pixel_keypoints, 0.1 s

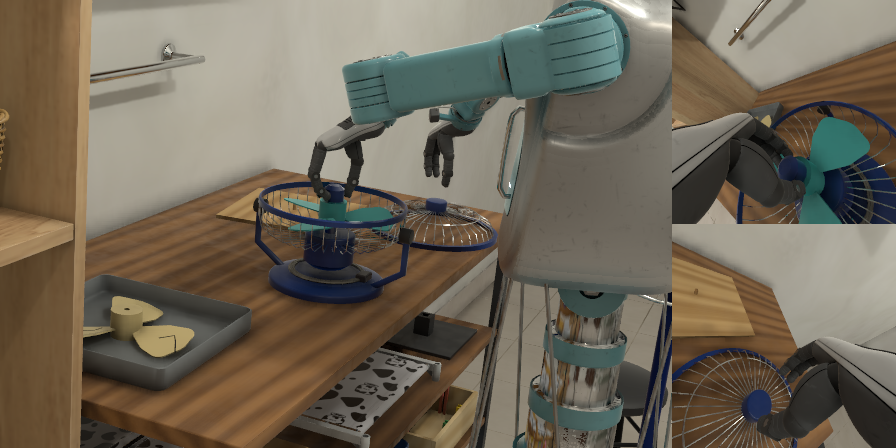R 207 -98 2265, -8 96 28, -29 -30 91, 60, tips 15 9 124, 21 84 125, 4 84 125. L -3 -57 1882, -9 96 27, 91 -4 42, 30, tips 15 -22 124, 21 -68 126, 4 -65 126. Base. Camera 642, 9 -96 -28

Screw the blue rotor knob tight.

R607339500609435499593418501t500499500i500500500m500500500 L504343500506448497488447504t502478494i499517495m500505497 B500500500
